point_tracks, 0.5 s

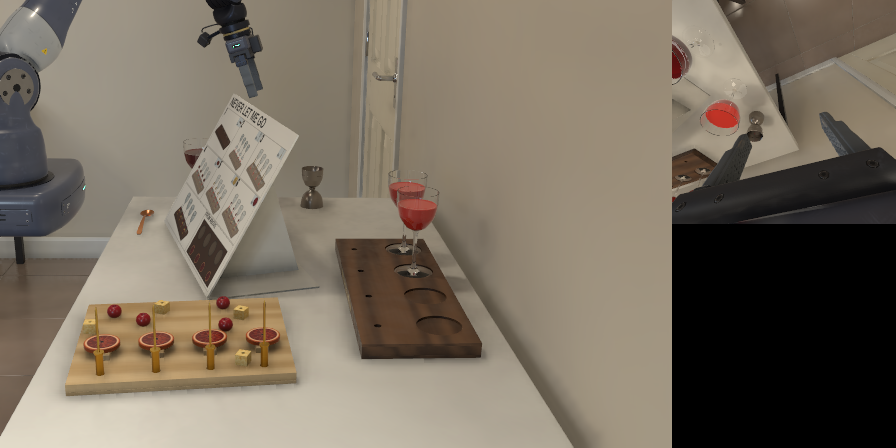R -187 -311 1871, 29 91 29, 3 -31 95, 88. Base. Camera 1348, 3 -95 -31
0: (237.1, 36.4, 1.836)
1: (250.8, 91.2, 1.819)
2: (256.6, 84.0, 1.922)
base: (0.000, 0.000, 0.000)

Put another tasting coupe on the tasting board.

0: (234.3, 40.5, 1.850)
1: (247.7, 95.1, 1.834)
2: (253.6, 87.6, 1.937)
